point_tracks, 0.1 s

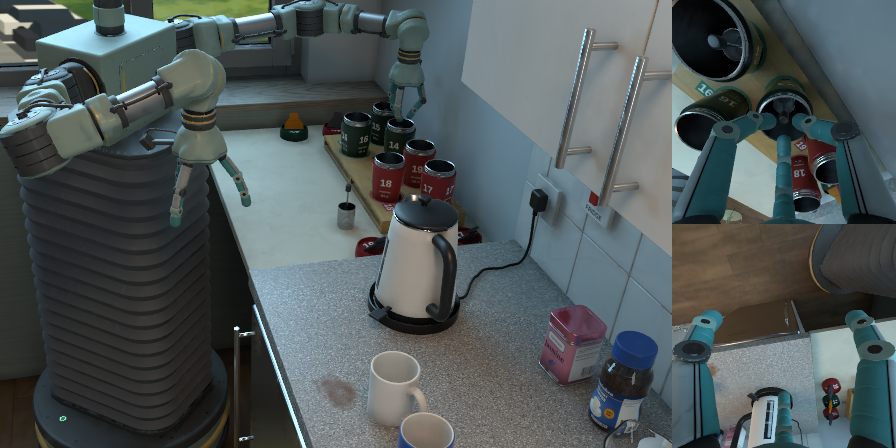R -247 -44 1427, -7 86 51, 40 -45 80, 142, tips 0 -82 147, 71 41 147, -71 41 147. L 180 -297 2113, -6 86 51, 99 -1 14, 23, tips 0 20 146, 17 -10 146, -17 -10 147. Base. Camera 1827, 6 -86 -51
0: (198.4, 138.8, 1.366)
1: (174.9, 218.3, 1.362)
2: (222.7, 180.8, 1.492)
3: (0.000, -0.082, 0.147)
4: (0.071, 0.041, 0.147)
5: (-0.071, 0.041, 0.147)
10: (406.2, 70.5, 2.052)
11: (409.1, 113.1, 2.116)
12: (393.7, 112.9, 2.110)
13: (0.000, 0.020, 0.146)
14: (0.017, -0.010, 0.146)
15: (-0.017, -0.010, 0.147)
base: (0.000, 0.000, 0.000)

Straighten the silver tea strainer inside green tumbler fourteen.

0: (197.9, 138.1, 1.367)
1: (174.5, 217.6, 1.363)
2: (222.3, 180.2, 1.493)
10: (406.2, 76.4, 2.055)
11: (409.2, 118.8, 2.119)
12: (393.6, 118.6, 2.113)
15: (-0.018, -0.009, 0.146)
